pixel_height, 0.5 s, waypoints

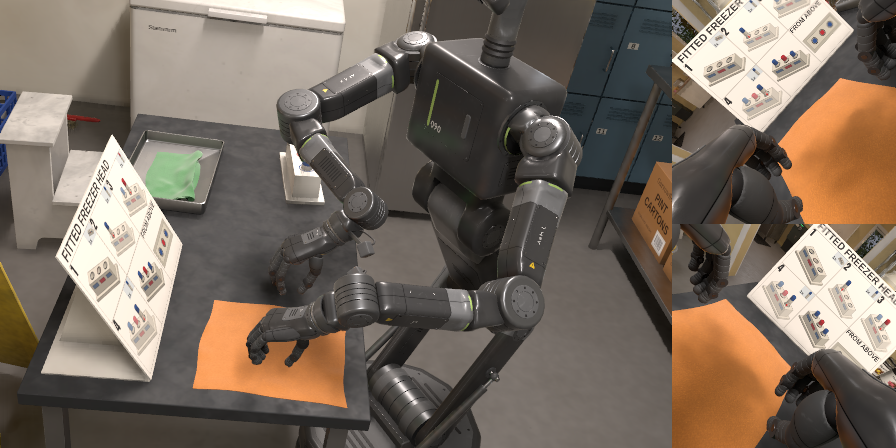R 49 956 1197, -12 99 -2, -97 -12 -22, 24, tips 15 27 124, 21 66 126, 4 66 125, -13 67 122, -28 69 109. L 31 958 1002, -10 100 3, 96 10 -27, 33, tips 15 -23 125, 21 -70 125, 4 -71 125, -13 -72 121, -28 -73 109. Base. Camera 1033, 8 55 83, 99 -14 0

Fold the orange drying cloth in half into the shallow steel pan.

R290310017500500500501t500500500i500501500m500500501r500501500l500500500 L272377017500501500501t500500500i500500500m500500500r500500500l500500500 B500500500
